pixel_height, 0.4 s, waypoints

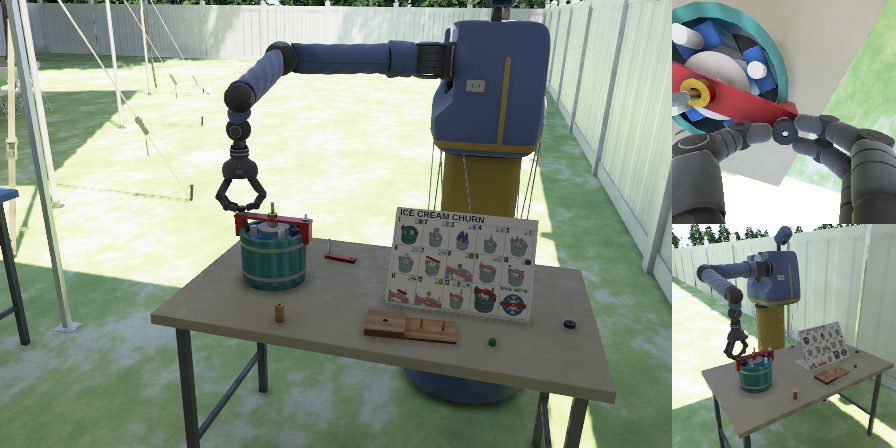R -297 596 1729, -1 100 3, -100 -1 -7, 23, tips 0 -25 159, 15 21 160, -15 21 160. Base. Camera 822, 0 35 94, 100 -1 0

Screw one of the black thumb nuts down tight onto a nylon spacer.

R240209225502420498514t500493500i500507500m500507500 B500500500
